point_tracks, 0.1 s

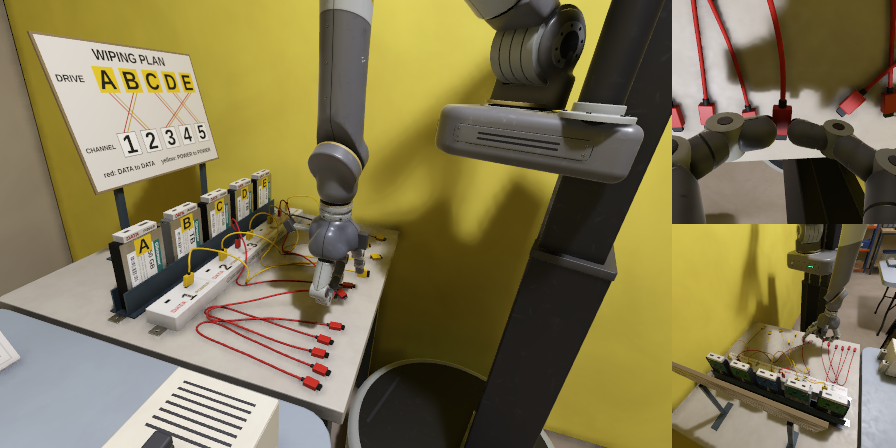R -11 140 683, -6 89 44, 35 -40 85, 7, tips 0 -18 158, 30 107 170, 0 13 160, -30 107 169. Base. Camera 454, 8 -92 -39
0: (332.9, 240.3, 0.630)
1: (327.4, 295.0, 0.671)
2: (332.2, 287.4, 0.695)
3: (0.000, -0.018, 0.158)
4: (0.030, 0.107, 0.170)
5: (0.000, 0.013, 0.160)
6: (-0.030, 0.107, 0.169)
base: (0.000, 0.000, 0.000)

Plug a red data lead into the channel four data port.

0: (332.6, 251.6, 0.639)
1: (327.8, 303.8, 0.684)
2: (331.3, 298.1, 0.701)
3: (0.000, -0.008, 0.153)
4: (0.030, 0.104, 0.171)
5: (0.000, -0.001, 0.152)
6: (-0.030, 0.103, 0.171)
